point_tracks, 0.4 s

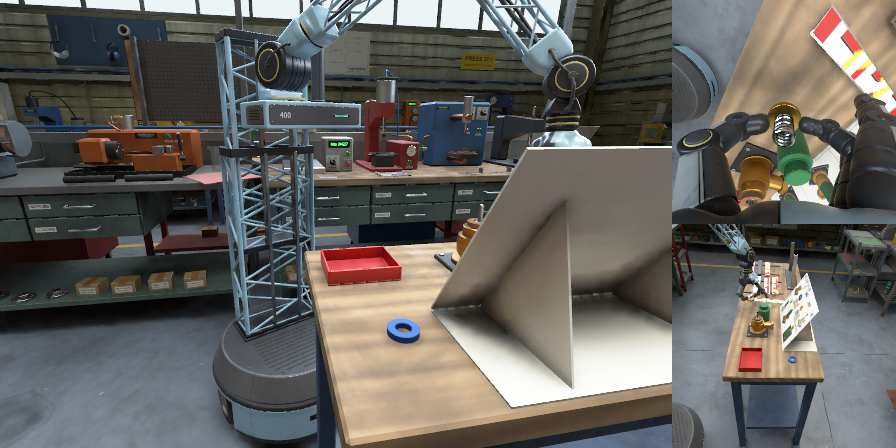R 485 -28 741, 2 97 22, 64 15 -75, 36, tips 0 -30 159, 30 99 175, 0 29 160, -30 99 175. Camera 287, 0 -96 -29
0: (556.7, 156.4, 0.715)
1: (536.5, 209.2, 0.762)
2: (564.5, 212.3, 0.720)
3: (0.000, -0.030, 0.159)
4: (0.030, 0.099, 0.175)
5: (0.000, 0.029, 0.160)
6: (-0.030, 0.099, 0.175)

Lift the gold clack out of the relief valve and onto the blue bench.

0: (552.5, 180.0, 0.734)
1: (538.8, 230.5, 0.777)
2: (556.6, 234.0, 0.740)
3: (0.000, -0.023, 0.155)
5: (0.000, 0.018, 0.156)
